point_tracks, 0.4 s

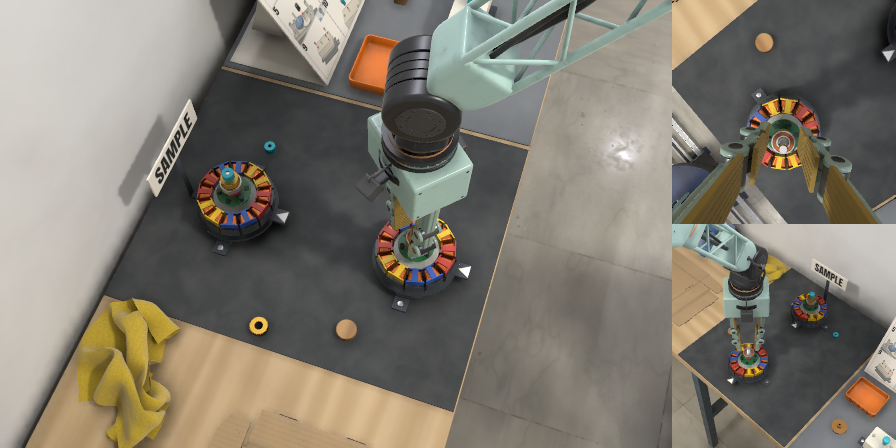R 109 10 1115, 5 45 89, -44 -79 42, 40. Camera 1131, -5 -45 -89
0: (413.9, 189.3, 1.008)
1: (420.1, 246.4, 1.103)
2: (400.3, 213.4, 1.128)

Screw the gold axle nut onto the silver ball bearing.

0: (339.4, 219.1, 0.996)
1: (358.9, 269.7, 1.093)
2: (327.4, 245.1, 1.113)
